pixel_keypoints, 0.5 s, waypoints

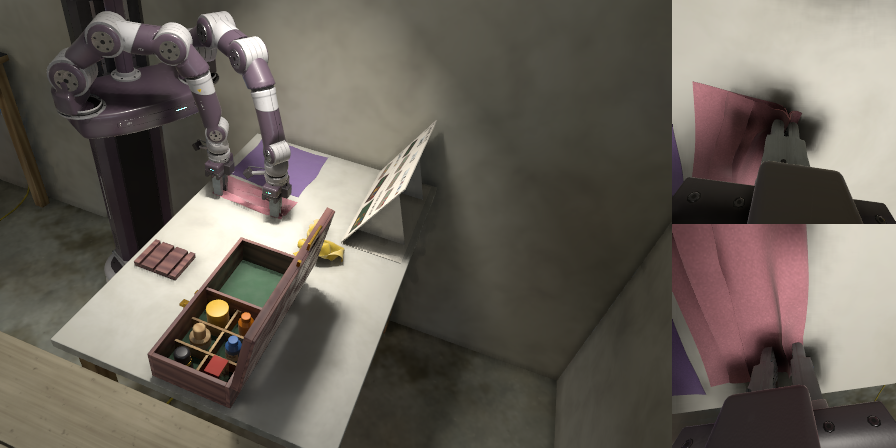R -378 -115 1665, -10 75 66, -35 59 -73, 19. L -192 -39 1608, -10 75 65, -35 58 -73, 3. Base. Camera 1060, 11 -75 -66

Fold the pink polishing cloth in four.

R383402501387444499383451503 L440436501436485499441476503 B500500500
